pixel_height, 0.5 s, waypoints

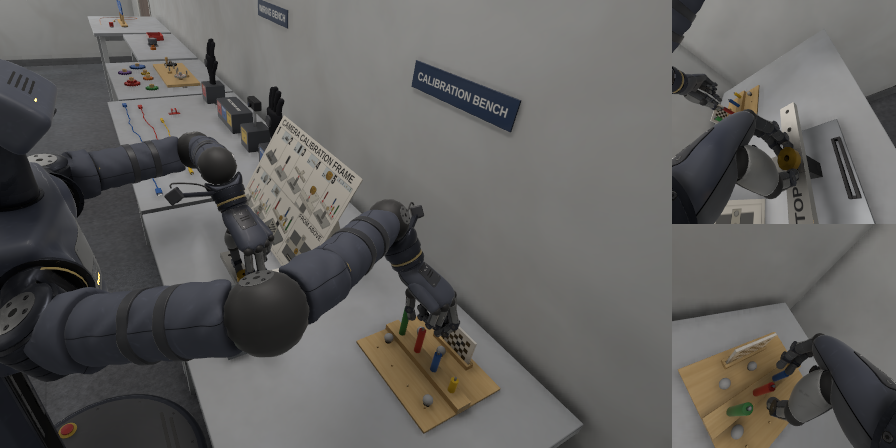R 216 577 553, 0 100 0, 86 0 -51, 40, tips 15 20 124, 24 75 126, 6 75 126, -10 40 66, -22 39 60. L -139 563 639, -1 100 -3, -70 2 71, 23, tips 15 -26 124, 23 -65 126, 6 -63 125, -10 -43 56, -22 -42 51. Base. Camera 683, 4 55 83, 100 -8 0

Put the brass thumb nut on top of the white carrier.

R425320107500500500499t500500500i500500500m500500500r500500500l500500500 L244274121499618501485t501486496i499510497m500506498r500500500l500500500 B500500500
